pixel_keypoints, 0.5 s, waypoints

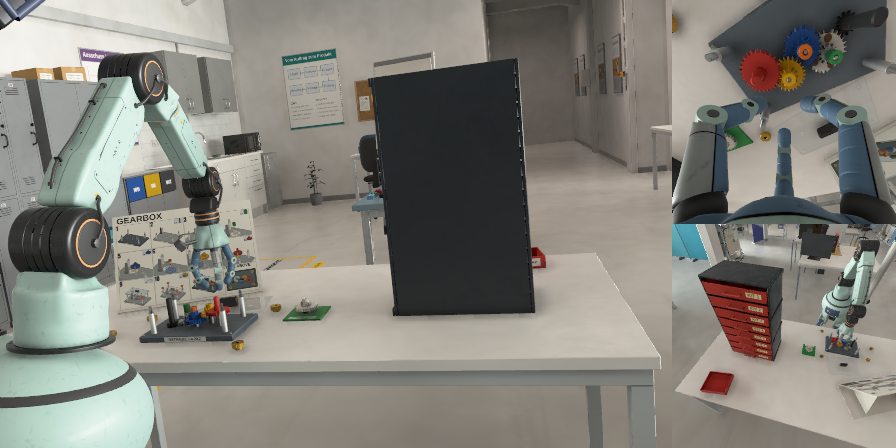R -297 145 1556, 12 98 16, -33 -12 94, 44, tips 0 -30 146, 26 15 146, -26 15 146. Base. Camera 472, -12 -98 -16

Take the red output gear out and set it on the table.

R371520470381595473375589468t500500500i499500500m500500500 B500500500
